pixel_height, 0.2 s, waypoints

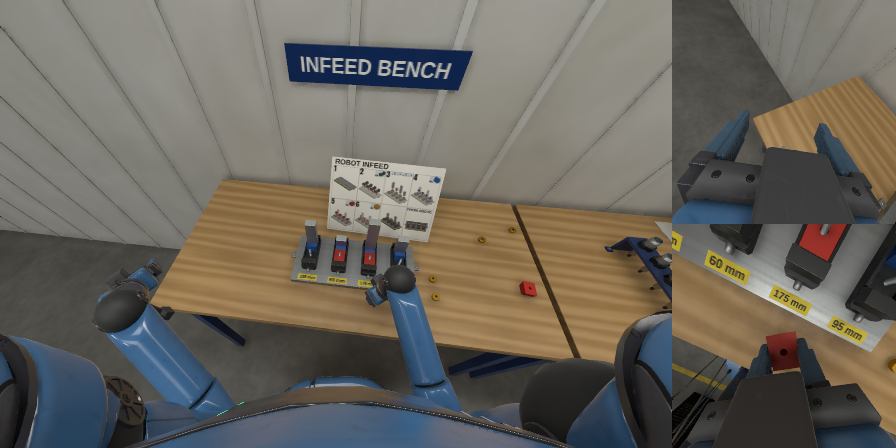R 129 774 295, -11 98 19, 87 0 50, 38. L -517 585 275, -56 60 57, 68 -5 73, 94. Base. Camera 851, 0 79 61, 100 0 0

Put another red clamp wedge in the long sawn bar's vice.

R364284106498512500463 L134276265 B500500500
